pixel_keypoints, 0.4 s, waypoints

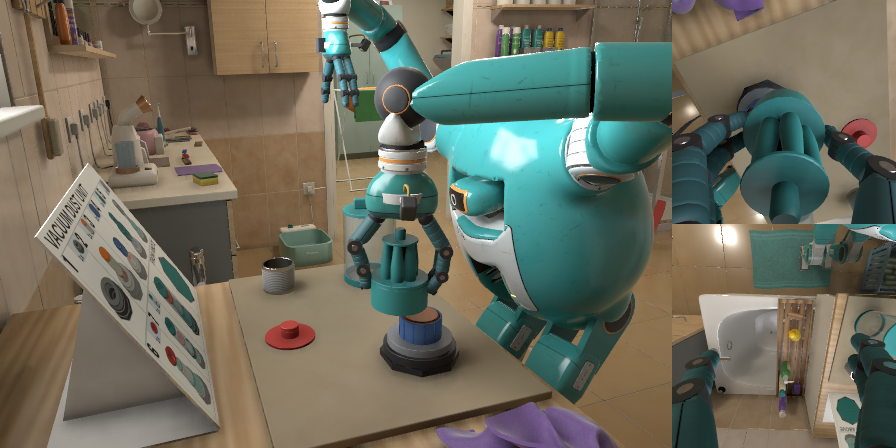R 3 -291 1208, 3 95 30, 40 26 -88, 126, tips 0 -75 146, 12 74 147, -12 74 147. L 84 73 692, 1 96 29, -100 -1 7, 68, tips 0 44 145, 12 -41 147, -12 -41 147. Base. Camera 417, -3 -95 -30

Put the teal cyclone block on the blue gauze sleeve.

R499230500 L586450523557577522611578524t500481497i500516498m500516498 B500500500
